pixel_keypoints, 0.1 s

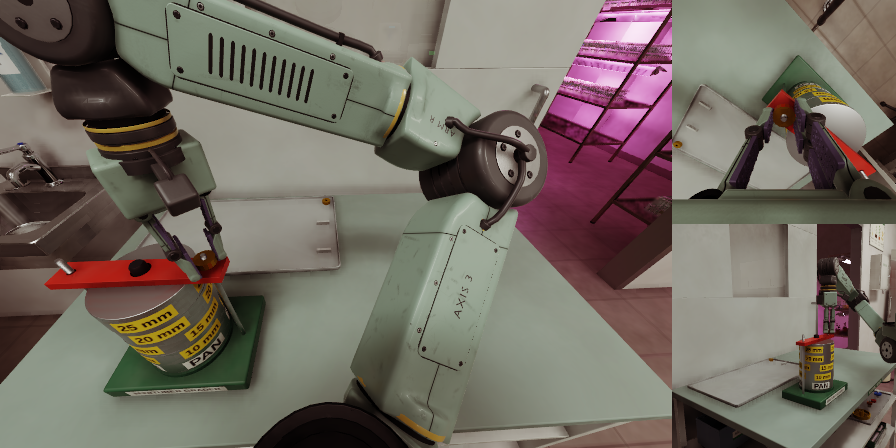R -177 40 316, 0 77 64, -73 44 -52, 26. Base. Head -3 40. Camera 489, 0 -77 -64

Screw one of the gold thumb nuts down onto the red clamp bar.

R323422503374542471358547534 E499500
